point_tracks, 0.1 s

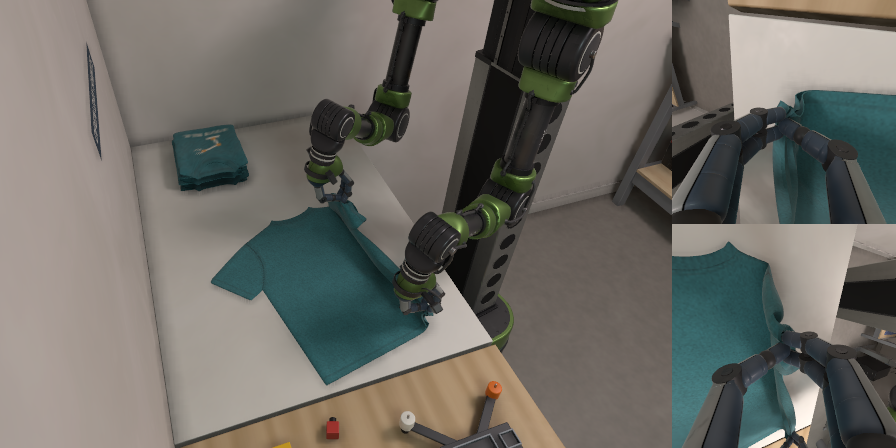R 9 -67 1327, 32 53 78, 80 -59 7, 0, tips 0 -2 141, 12 7 145, -12 5 144. L 196 181 1169, 32 53 79, -85 53 -2, 0, tips 0 3 141, 12 -7 145, -12 -7 144. Base. Camera 1791, 2 -72 -69
0: (322.2, 166.9, 1.233)
1: (335.2, 198.5, 1.326)
2: (341.6, 193.8, 1.328)
3: (0.000, -0.002, 0.141)
4: (0.012, 0.007, 0.145)
5: (-0.012, 0.005, 0.144)
10: (412.8, 280.6, 1.074)
11: (419.8, 307.2, 1.168)
12: (427.4, 302.4, 1.169)
13: (0.000, 0.003, 0.141)
14: (0.012, -0.007, 0.145)
15: (-0.012, -0.007, 0.144)
base: (0.000, 0.000, 0.000)

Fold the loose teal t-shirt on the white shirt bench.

0: (312.0, 172.6, 1.227)
1: (327.4, 203.0, 1.320)
2: (333.7, 198.1, 1.321)
3: (0.000, 0.016, 0.129)
4: (0.012, -0.012, 0.134)
5: (-0.012, -0.012, 0.135)
10: (408.6, 283.9, 1.072)
11: (418.0, 308.8, 1.167)
12: (425.5, 303.8, 1.167)
13: (0.000, -0.016, 0.129)
14: (0.012, 0.011, 0.135)
15: (-0.012, 0.011, 0.135)
